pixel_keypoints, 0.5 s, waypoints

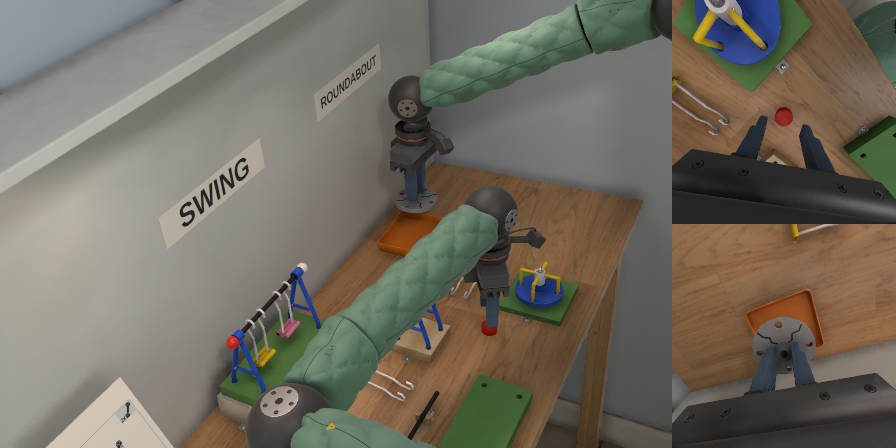R 165 -67 1614, 10 83 56, -57 51 -65, 20. L 272 153 1392, 10 82 56, 2 56 -83, 46. Base. Camera 980, -10 -82 -56

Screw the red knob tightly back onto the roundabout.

R576373500582444498574456502 L652570515 B500500500
